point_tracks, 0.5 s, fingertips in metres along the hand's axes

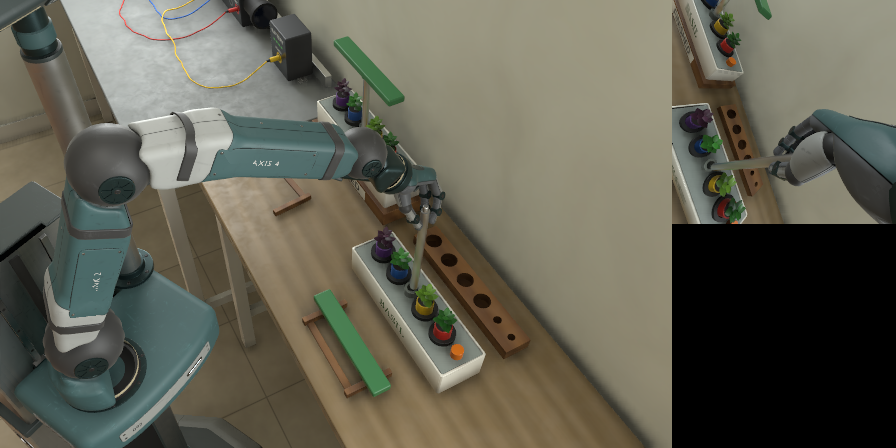R 151 -9 1138, 24 79 57, 66 -56 50, 9, tips 16 34 124, 21 58 125, 4 58 125. Base. Camera 1154, 0 -65 -76
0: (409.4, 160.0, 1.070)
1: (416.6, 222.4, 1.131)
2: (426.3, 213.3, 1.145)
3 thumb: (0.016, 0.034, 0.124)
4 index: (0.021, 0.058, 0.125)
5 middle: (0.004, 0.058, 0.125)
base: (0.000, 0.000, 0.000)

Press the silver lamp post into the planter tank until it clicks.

0: (407.0, 161.4, 1.078)
1: (415.9, 221.8, 1.141)
2: (422.6, 215.4, 1.151)
3 thumb: (0.016, 0.043, 0.122)
4 index: (0.020, 0.053, 0.123)
5 middle: (0.004, 0.055, 0.123)
